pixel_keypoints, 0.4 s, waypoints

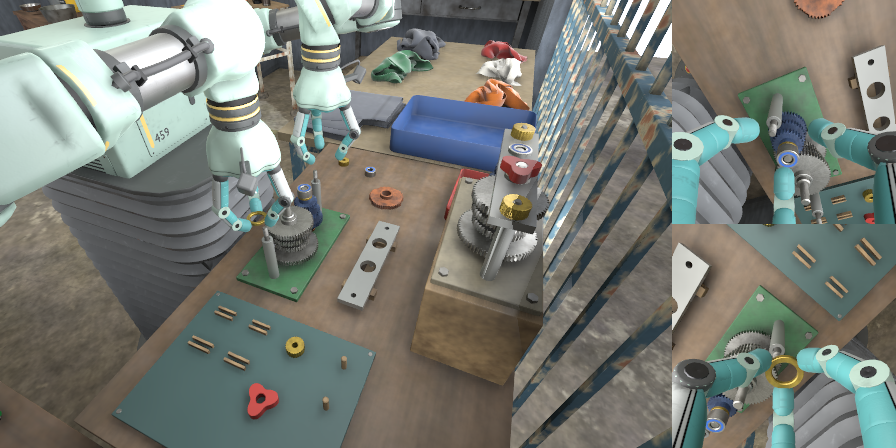R -117 -12 522, 1 75 66, -97 -16 20, 25, tips 0 -20 146, 18 10 146, -19 10 146. L -23 -135 645, 0 75 66, 96 18 -20, 45, tips 0 30 146, 27 -15 146, -27 -15 146. Base. Camera 494, -2 -75 -66

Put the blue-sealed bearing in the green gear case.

R437350623455453610439449603t500515493i480488489m519488490 L517279632527371619503365614t500498500i497501500m503501500 B500500500
